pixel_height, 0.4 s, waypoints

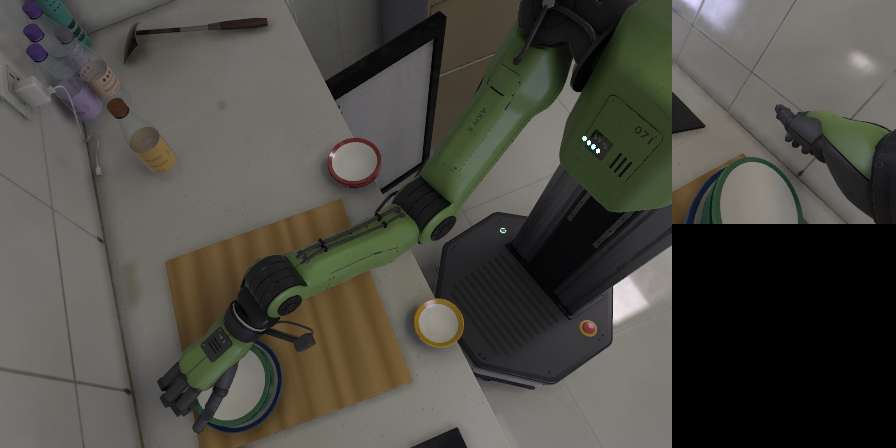R -282 744 69, -33 91 -27, -70 -42 -57, 0, tips 63 97 78, 23 82 105, 5 86 112, -13 82 108. Base. Camera 1254, -10 90 42, 99 11 0

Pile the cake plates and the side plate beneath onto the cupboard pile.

R207393502500500499500t501499502i500499499m500497499r500496498 B500500500
